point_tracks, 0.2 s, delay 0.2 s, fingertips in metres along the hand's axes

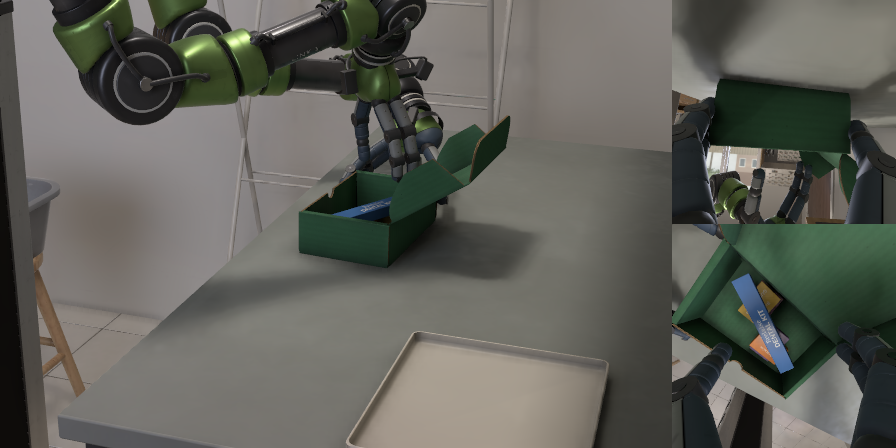R 66 -89 1500, 13 94 32, 41 24 -88, 108, tips 0 -63 146, 12 61 147, -12 61 147. L 89 -51 1639, -29 79 -54, 94 13 -31, 126, tips 0 74 145, 12 -71 147, -12 -76 145. Base. Camera 558, 2 -94 -35
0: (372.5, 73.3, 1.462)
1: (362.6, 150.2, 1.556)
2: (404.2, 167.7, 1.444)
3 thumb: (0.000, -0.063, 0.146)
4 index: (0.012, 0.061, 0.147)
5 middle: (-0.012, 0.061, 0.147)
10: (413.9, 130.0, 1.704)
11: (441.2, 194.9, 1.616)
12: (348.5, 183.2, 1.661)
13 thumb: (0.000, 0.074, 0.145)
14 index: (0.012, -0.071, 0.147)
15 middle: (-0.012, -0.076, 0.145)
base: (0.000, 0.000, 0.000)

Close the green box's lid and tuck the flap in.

0: (366.7, 60.4, 1.440)
1: (377.9, 137.6, 1.537)
2: (390.3, 157.1, 1.412)
3 thumb: (0.000, -0.064, 0.145)
4 index: (0.012, 0.063, 0.147)
5 middle: (-0.012, 0.063, 0.147)
10: (413.8, 130.1, 1.704)
11: (437.6, 194.5, 1.618)
12: (351.8, 183.8, 1.660)
13 thumb: (0.000, 0.061, 0.149)
14 index: (0.012, -0.059, 0.150)
15 middle: (-0.012, -0.072, 0.146)
